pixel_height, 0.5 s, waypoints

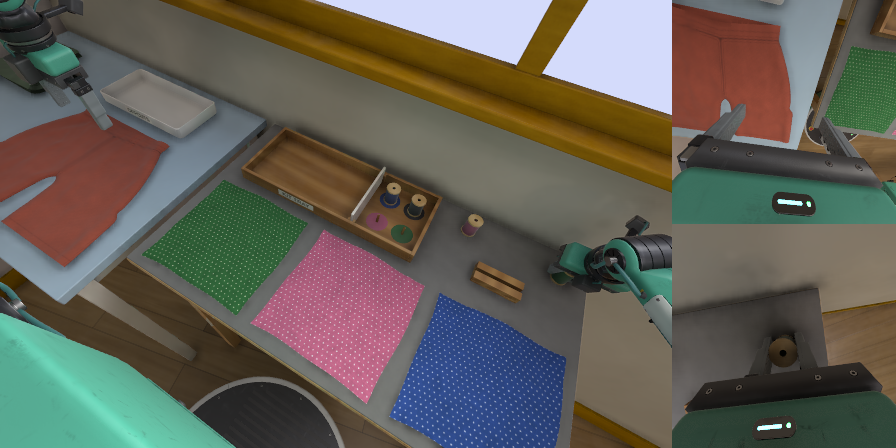R 533 590 289, 18 93 32, 87 0 -50, 32. L -453 391 502, 0 100 0, 86 0 -51, 110. Base. Camera 609, 5 83 56, 100 -6 0

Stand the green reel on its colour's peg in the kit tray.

R568268038500500500490 L081109218500500500500 B500500500
